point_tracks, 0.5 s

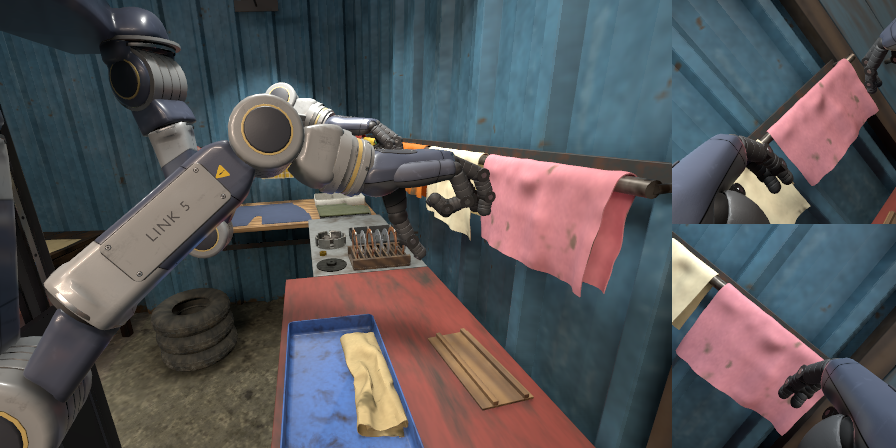R 136 3 392, 56 75 35, 80 -60 0, 76, tips 15 1 125, 23 92 126, 6 92 126, -10 40 66, -21 39 60. L 81 -98 600, 48 87 9, -80 39 45, 51, tips 15 -14 125, 24 -80 125, 6 -80 125, -10 -40 66, -21 -39 60. Base. Camera 1290, -5 -96 -29
0: (397.9, 142.8, 0.350)
1: (415.2, 248.7, 0.392)
2: (477.9, 201.6, 0.392)
3: (0.015, 0.001, 0.125)
4: (0.023, 0.092, 0.126)
5: (0.006, 0.092, 0.126)
6: (-0.010, 0.040, 0.066)
7: (-0.021, 0.039, 0.060)
10: (347.9, 112.5, 0.590)
11: (362.4, 179.1, 0.616)
12: (395.1, 161.4, 0.584)
13: (0.015, -0.014, 0.125)
14: (0.024, -0.080, 0.125)
15: (0.006, -0.080, 0.125)
16: (-0.010, -0.040, 0.066)
17: (-0.021, -0.039, 0.060)
base: (0.000, 0.000, 0.000)

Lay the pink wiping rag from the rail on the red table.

0: (467.8, 35.3, 0.282)
1: (477.3, 174.8, 0.323)
2: (540.2, 133.8, 0.326)
3: (0.015, 0.011, 0.125)
4: (0.023, 0.082, 0.126)
5: (0.006, 0.082, 0.126)
6: (-0.010, 0.040, 0.067)
10: (389.2, 67.9, 0.519)
11: (402.6, 145.2, 0.551)
12: (439.8, 125.5, 0.533)
13: (0.015, -0.016, 0.124)
14: (0.024, -0.078, 0.125)
15: (0.006, -0.078, 0.125)
17: (-0.021, -0.039, 0.059)
